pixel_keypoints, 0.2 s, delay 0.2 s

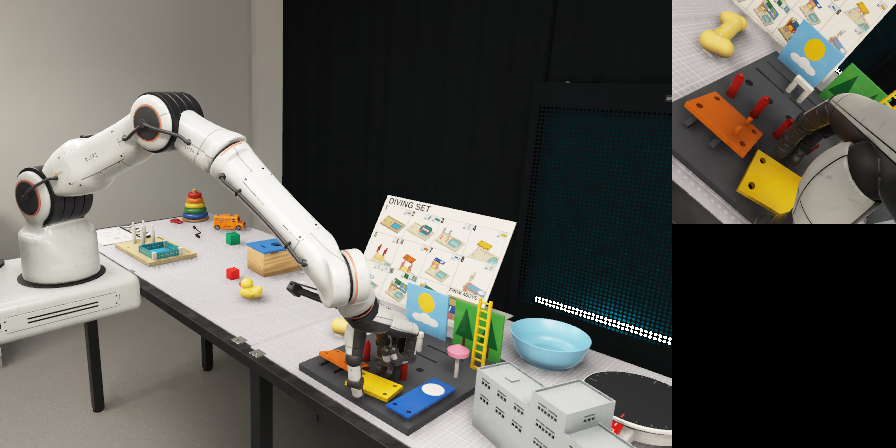R 70 297 1051, -1 96 29, 60 -22 77, 72, tips 21 19 177, 34 113 178, 9 113 178, -14 57 94, -30 55 84. Base. Camera 587, 3 -97 -25

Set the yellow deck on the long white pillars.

R537647500522747502547717498t500502500i500499500m500499500r500501499l500500500 B500500500
